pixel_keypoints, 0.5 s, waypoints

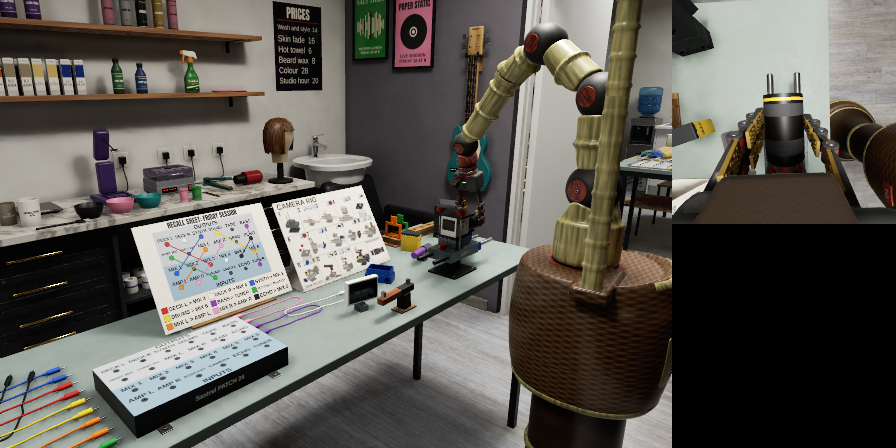R 485 -21 1760, 20 88 43, 70 19 -69, 56. Base. Camera 629, -1 -96 -27

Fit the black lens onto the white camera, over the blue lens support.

R629445494625489492640494497 B500499500
